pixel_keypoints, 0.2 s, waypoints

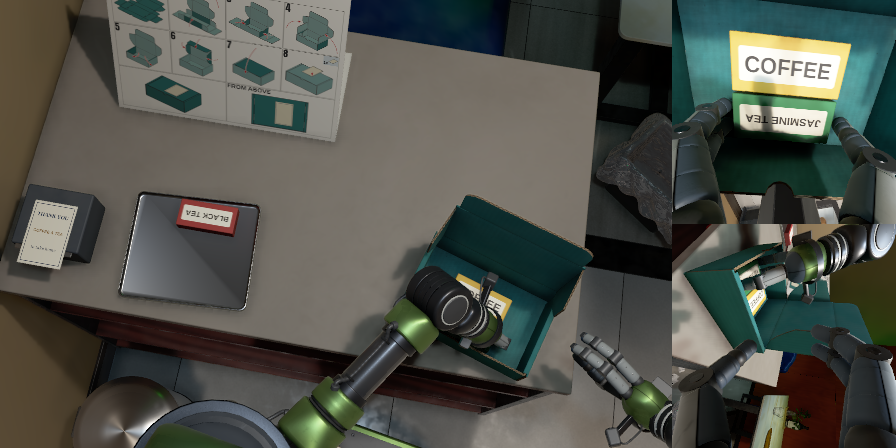R 389 203 1220, -67 -60 44, -21 -41 -89, 60, tips 0 -39 145, 12 38 146, -12 38 147. L 226 177 1345, 6 17 98, 88 45 -13, 110, tips 0 63 146, 12 -64 147, -12 -64 147. Base. Camera 1365, 0 -29 -96

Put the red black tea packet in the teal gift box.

R809771500743700502746680498t500500500i500500500m500500500 L637646500664678500594624500t500502500i500499500m500499500 B500500500
